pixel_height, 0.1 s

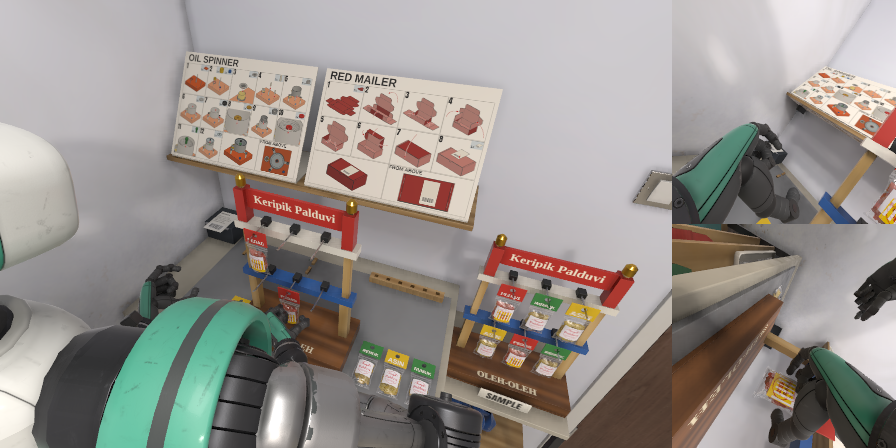R -98 719 592, 34 21 92, -94 0 35, 35, tips 14 13 112, 15 82 113, 6 44 63, -10 43 57, -22 42 52. L -338 604 593, 63 17 76, 71 28 -65, 40, tips 15 -10 116, 15 -85 116, 6 -44 74, -10 -40 66, -21 -39 59. Base. Camera 841, 2 59 81, 100 -3 0

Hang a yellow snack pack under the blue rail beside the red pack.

R290312121500500500504t500497503i500503504m500499506r500498506l501498505 L187278236500500500501t500500501i499500500m500500500r500500500l499500500 B500500500
